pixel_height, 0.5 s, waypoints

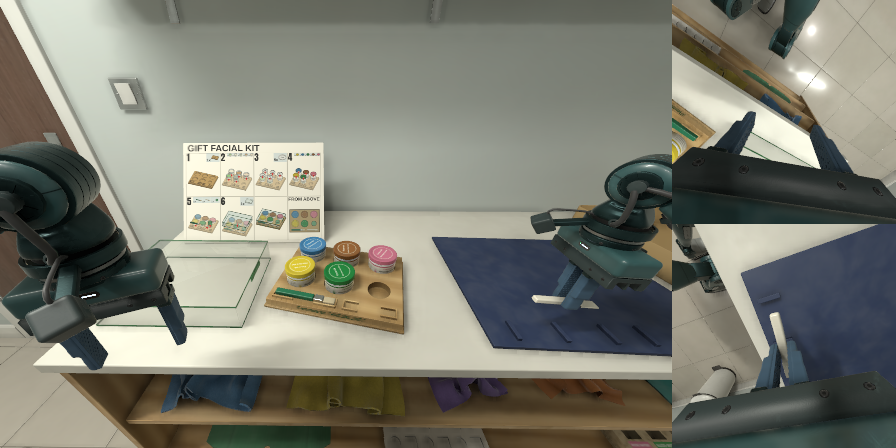R 397 307 286, 0 100 1, 11 -1 99, 11. L -246 275 181, -1 100 0, -93 -1 -37, 77. Base. Camera 399, 0 49 87, 100 0 0

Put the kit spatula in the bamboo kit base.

R447287095500509501496 L139343124 B500500500
